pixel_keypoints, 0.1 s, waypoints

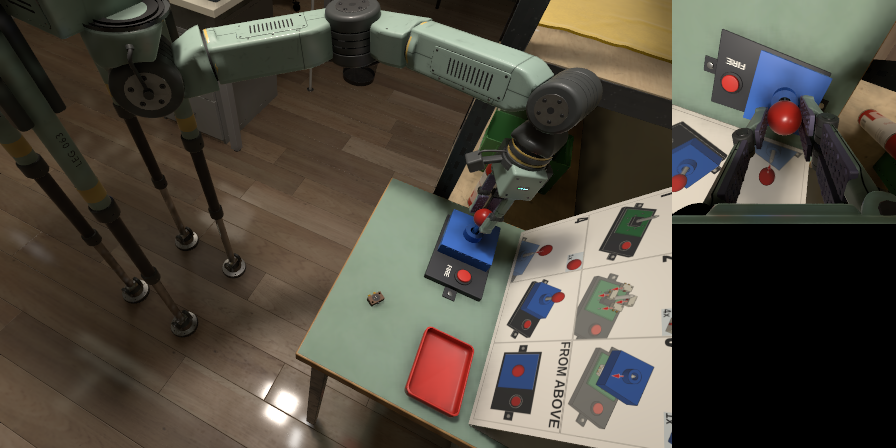R 278 -15 673, -8 60 80, 10 -79 60, 33. Base. Camera 617, 8 -59 -80

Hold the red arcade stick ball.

R678418502646492518648481487 B500500500
